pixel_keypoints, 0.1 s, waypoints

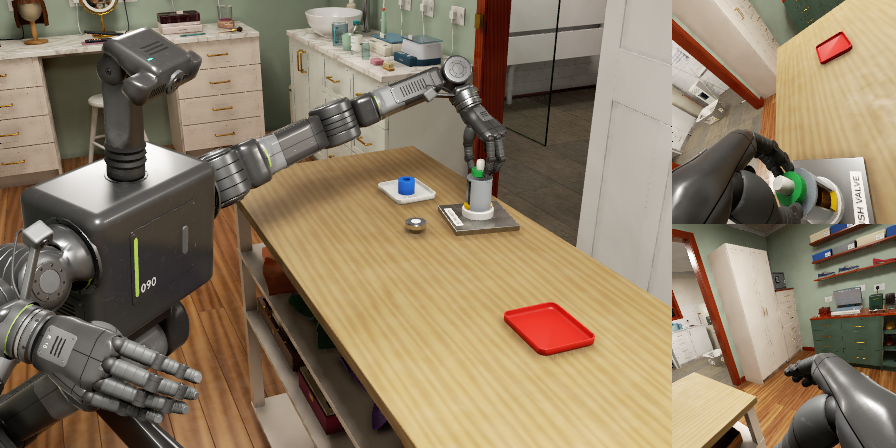R -185 161 802, 76 38 52, 54 6 -84, 96, tips 15 -12 123, 21 106 124, 4 106 125, -13 107 122, -28 104 102. L 329 -128 1639, 3 91 41, -64 -30 71, 33, tips 15 -21 124, 24 -69 126, 7 -69 126, -10 -40 66, -22 -39 60. Base. Camera 699, -2 -91 -41

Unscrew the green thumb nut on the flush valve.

R230665500316696500352732500 L646338501636412497649417504t500497500i499506499m500503499r500500499l500500500 B500500500
